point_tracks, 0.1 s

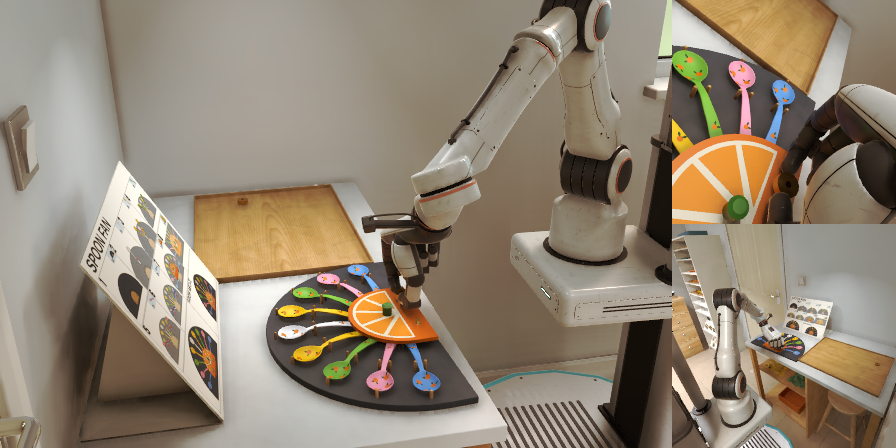R 115 133 1208, 2 92 39, -21 -38 90, 10, tips 23 43 154, 25 86 157, 9 62 92, -13 58 83, -31 58 75. Base. Camera 627, -2 -92 -39
0: (401.5, 236.3, 1.161)
1: (402.6, 302.1, 1.194)
2: (397.6, 294.1, 1.221)
3: (0.023, 0.043, 0.154)
4: (0.025, 0.086, 0.157)
5: (0.009, 0.062, 0.092)
6: (-0.013, 0.058, 0.083)
7: (-0.031, 0.058, 0.075)
base: (0.000, 0.000, 0.000)

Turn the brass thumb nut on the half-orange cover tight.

0: (401.2, 235.4, 1.161)
1: (406.3, 300.7, 1.196)
2: (393.8, 293.6, 1.220)
3: (0.023, 0.040, 0.154)
4: (0.025, 0.088, 0.157)
